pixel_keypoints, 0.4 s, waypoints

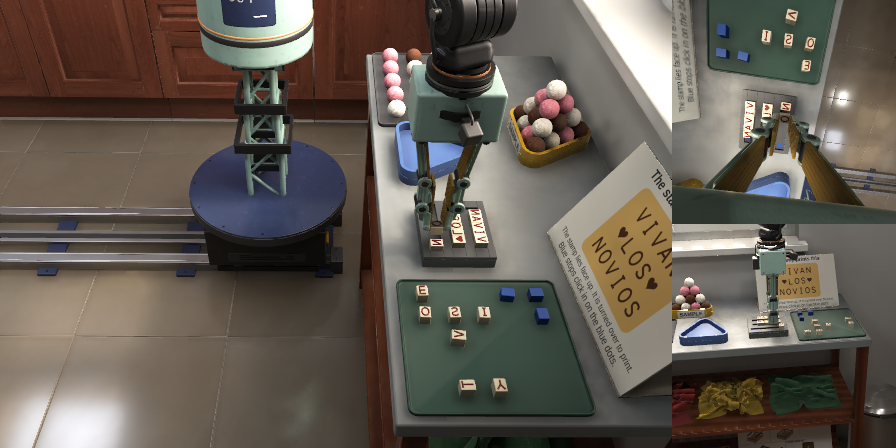R 159 -17 1020, -1 73 68, -100 0 -1, 19. Base. Camera 751, 1 -73 -68

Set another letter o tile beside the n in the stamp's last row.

R609398507609488506590488506 B500500500
